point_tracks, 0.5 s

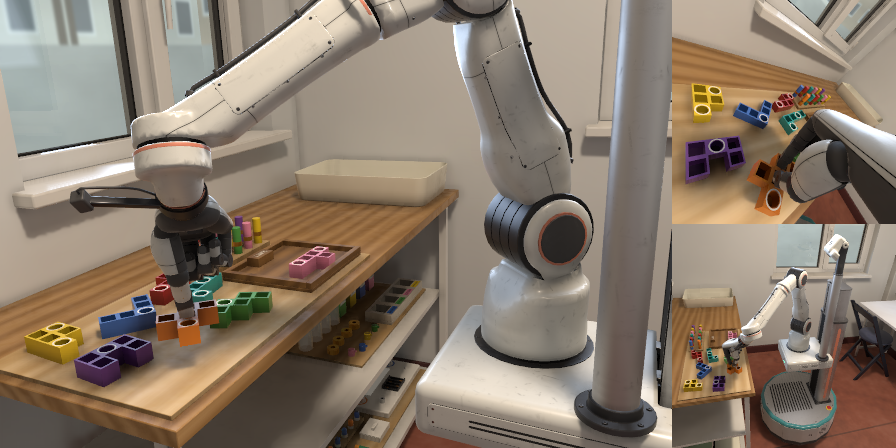R -223 125 872, 6 96 28, -20 -27 94, 0, tips 21 54 176, 23 77 178, 9 63 90, -14 59 81, -31 59 73. Base. Camera 426, -5 -96 -27
0: (175.0, 230.1, 0.838)
1: (185.7, 309.3, 0.863)
2: (186.2, 304.0, 0.881)
3: (0.021, 0.054, 0.176)
4: (0.023, 0.077, 0.178)
5: (0.009, 0.063, 0.090)
6: (-0.014, 0.059, 0.081)
7: (-0.031, 0.059, 0.073)
base: (0.000, 0.000, 0.000)

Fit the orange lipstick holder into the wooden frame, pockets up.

0: (191.4, 214.5, 0.885)
1: (202.6, 289.7, 0.911)
2: (198.2, 285.8, 0.927)
3: (0.023, 0.066, 0.172)
4: (0.025, 0.065, 0.174)
5: (0.009, 0.064, 0.089)
6: (-0.014, 0.061, 0.079)
7: (-0.030, 0.059, 0.073)
